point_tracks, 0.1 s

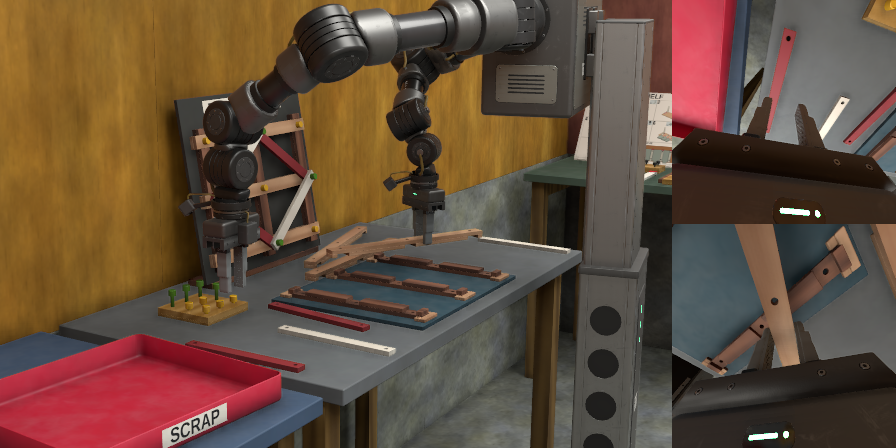R 204 32 2493, 0 98 21, -49 -19 85, 29. L -184 105 1890, 0 98 21, 50 -18 85, 34. Base. Camera 1432, 0 -98 -21
0: (422.7, 186.2, 2.467)
1: (427.8, 238.5, 2.472)
2: (416.1, 234.4, 2.514)
10: (230.4, 216.0, 1.865)
11: (240.4, 278.5, 1.913)
12: (222.9, 285.3, 1.868)
base: (0.000, 0.000, 0.000)

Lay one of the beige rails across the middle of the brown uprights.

0: (417.9, 188.3, 2.418)
1: (420.0, 240.4, 2.435)
2: (414.0, 238.8, 2.451)
10: (230.4, 216.0, 1.865)
11: (240.4, 278.5, 1.913)
12: (222.9, 285.4, 1.868)
